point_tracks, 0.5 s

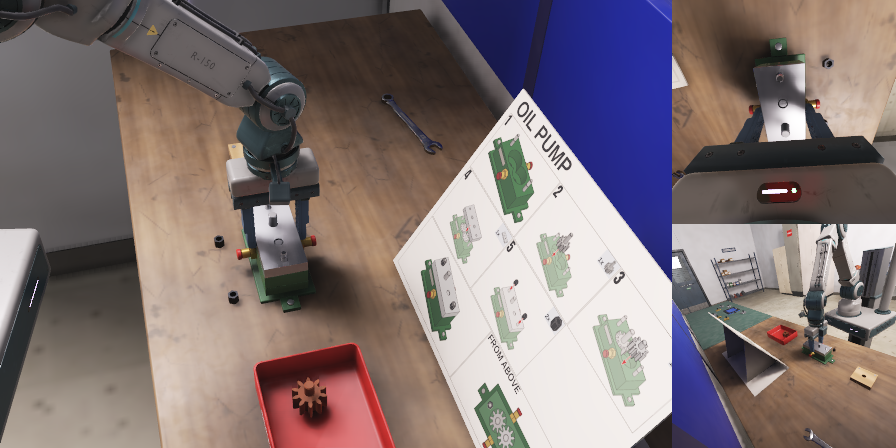R -81 12 1107, -1 73 68, -97 17 -19, 58. Camera 830, 1 -72 -69
0: (271.2, 162.6, 1.025)
1: (303.2, 227.2, 1.114)
2: (246.6, 236.9, 1.099)

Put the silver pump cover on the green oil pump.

0: (272.1, 163.6, 1.025)
1: (309.0, 226.9, 1.117)
2: (240.9, 238.3, 1.099)
